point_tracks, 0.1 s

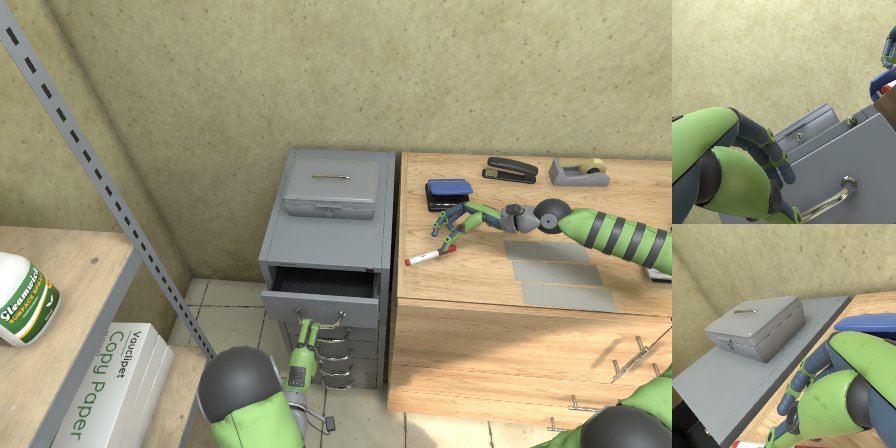R 257 40 1074, -73 61 30, -32 -70 63, 21, tips 16 14 146, 15 66 143, 6 35 80. L -54 277 1044, 13 -24 96, -2 97 24, 46, tips 15 -10 147, 23 -71 144, 6 -72 144. Camera 1728, -6 -66 -75
0: (481.5, 208.8, 1.038)
1: (444.5, 245.5, 1.061)
2: (436.5, 233.2, 1.087)
3: (0.016, 0.014, 0.146)
4: (0.015, 0.066, 0.143)
5: (0.006, 0.035, 0.080)
10: (301.8, 368.1, 0.929)
11: (311.9, 352.4, 1.052)
12: (312.2, 327.2, 1.036)
13: (0.015, -0.010, 0.147)
14: (0.023, -0.071, 0.144)
15: (0.006, -0.072, 0.144)

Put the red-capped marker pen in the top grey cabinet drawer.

0: (481.6, 208.9, 1.038)
1: (444.3, 245.4, 1.062)
2: (436.7, 233.5, 1.087)
3: (0.015, 0.015, 0.146)
5: (0.006, 0.033, 0.080)
10: (302.2, 368.0, 0.935)
11: (312.2, 352.5, 1.059)
12: (312.4, 327.3, 1.042)
13: (0.015, -0.010, 0.146)
15: (0.006, -0.072, 0.143)
